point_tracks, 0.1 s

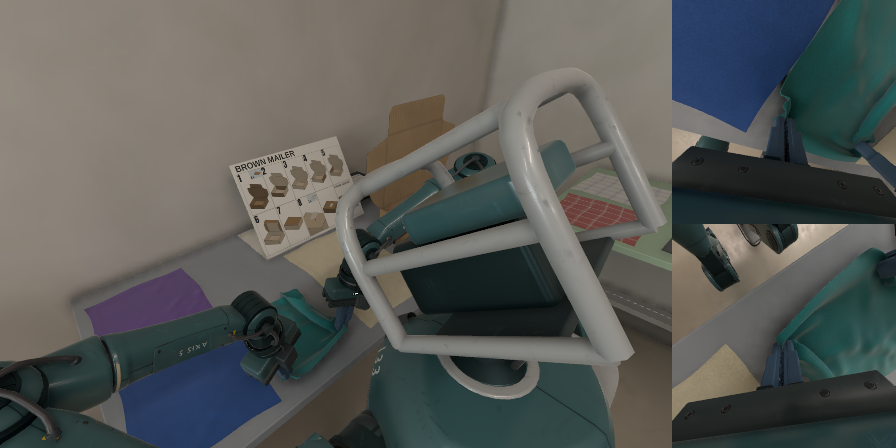R 12 232 784, -20 89 42, -90 1 -44, 2. L -102 296 679, 15 72 68, 49 -65 59, 2. Base. Camera 624, -2 -86 -52
0: (351.6, 280.7, 0.734)
1: (344.5, 322.0, 0.789)
2: (336.0, 323.3, 0.779)
10: (267.4, 340.8, 0.598)
11: (287.4, 364.8, 0.686)
12: (281.0, 374.8, 0.673)
base: (0.000, 0.000, 0.000)

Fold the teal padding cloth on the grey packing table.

0: (352.0, 281.1, 0.735)
1: (344.6, 322.5, 0.789)
2: (336.9, 323.7, 0.780)
10: (267.7, 341.8, 0.598)
11: (287.3, 366.5, 0.684)
12: (281.5, 375.4, 0.673)
